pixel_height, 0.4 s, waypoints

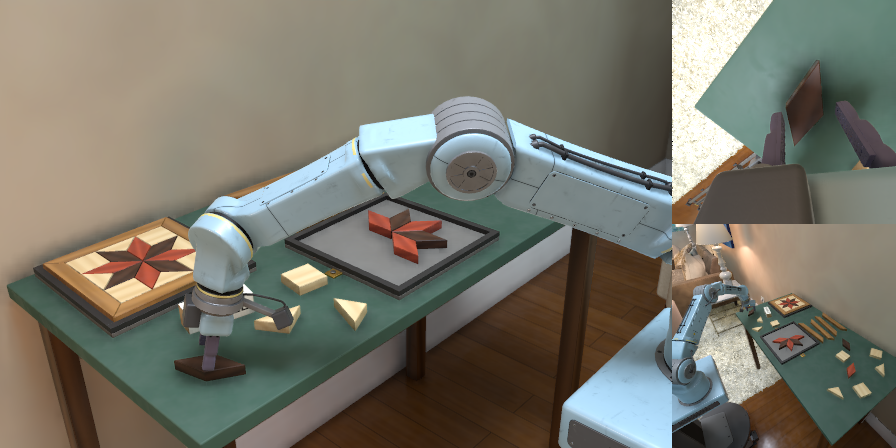R -205 619 851, -24 97 -6, -23 0 97, 52. Base. Camera 659, -2 44 90, 100 4 0

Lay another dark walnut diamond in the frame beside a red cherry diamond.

R209369021500500500480 B500500500
